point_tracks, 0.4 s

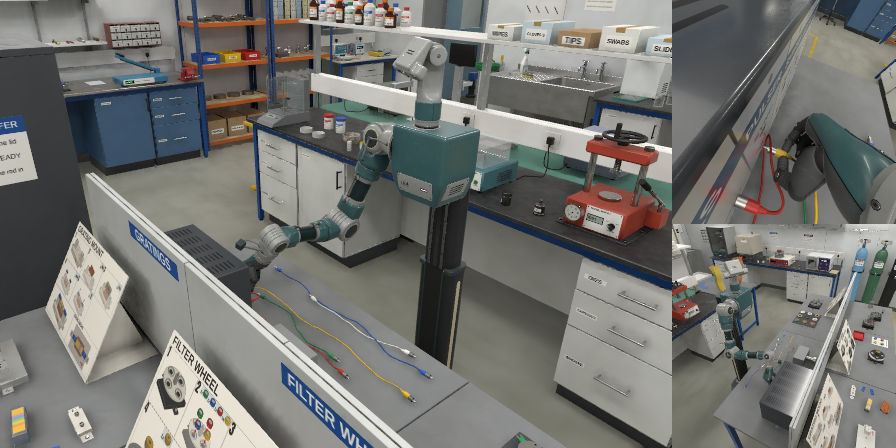R -292 218 1660, -17 98 8, -60 -17 78, 0, tips 18 35 106, 19 56 108, 7 45 62, -10 43 55, -22 43 51. Base. Camera 946, 1 -91 -42
0: (249.2, 254.7, 1.650)
1: (244.9, 292.3, 1.652)
2: (242.0, 290.6, 1.668)
3: (0.018, 0.035, 0.106)
4: (0.019, 0.056, 0.108)
5: (0.007, 0.045, 0.062)
6: (-0.010, 0.043, 0.055)
7: (-0.022, 0.043, 0.051)
base: (0.000, 0.000, 0.000)

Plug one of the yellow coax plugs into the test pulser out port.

0: (247.0, 255.7, 1.643)
1: (242.4, 293.4, 1.645)
2: (239.6, 291.6, 1.662)
3: (0.020, 0.048, 0.099)
4: (0.022, 0.043, 0.100)
5: (0.007, 0.046, 0.062)
6: (-0.011, 0.042, 0.055)
7: (-0.021, 0.042, 0.051)
